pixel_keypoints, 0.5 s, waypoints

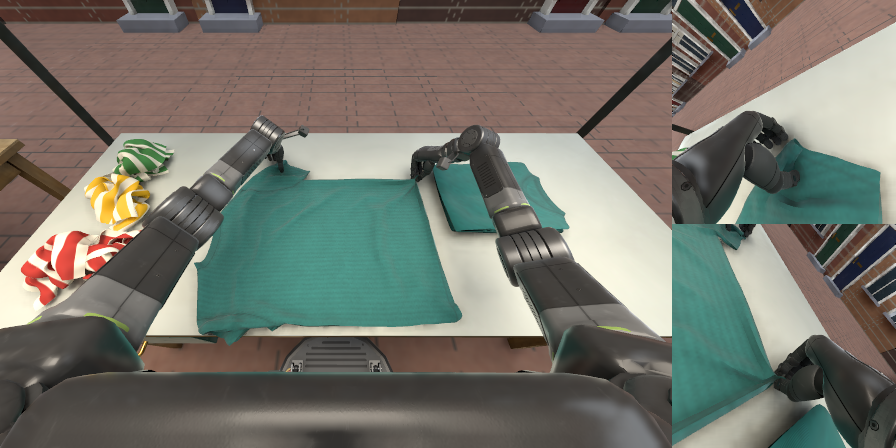R 272 -160 760, -2 53 85, -64 -66 39, 0, tips 15 38 125, 22 52 126, 3 48 126, -13 47 122, -27 49 109. L -203 -220 806, -1 53 85, 34 80 -49, 50, tips 15 -14 124, 21 -79 126, 4 -80 126, -12 -80 121, -28 -82 109. Base. Head 0 54. Camera 1368, 0 -55 -83

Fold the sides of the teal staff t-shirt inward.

R592385500582432498575425503t505533484i497481491m502491494r500500500l500500500 L435366502445417507442401498t500492500i500508500m500509500r500507500l500509500 B500500500 E499500
